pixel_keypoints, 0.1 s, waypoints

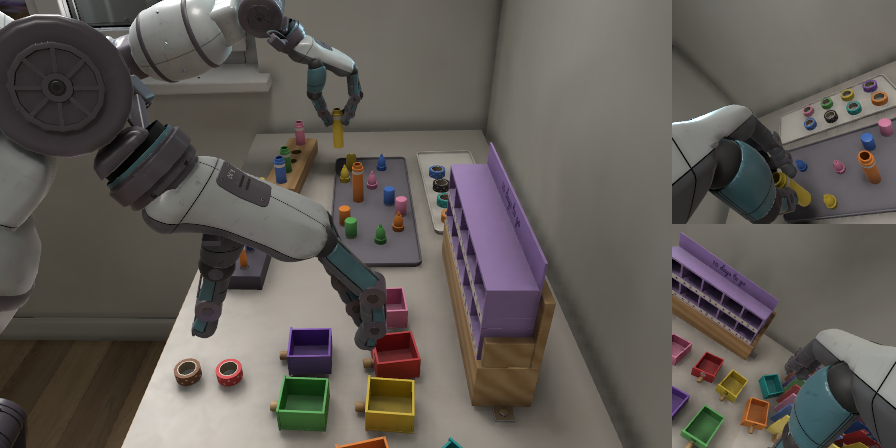R -46 85 469, 4 83 55, 100 -2 -4, 119, tips 21 -14 152, 30 130 154, 6 130 155. L 1 -222 1084, 8 82 56, -96 22 -19, 12, tips 22 -41 153, 34 -73 154, 9 -74 155. Base. Camera 554, -4 -84 -55

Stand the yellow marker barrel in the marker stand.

R432468500371643500525639499 L450256524452342523462340521t500490497i499504499m500505498 B500500500
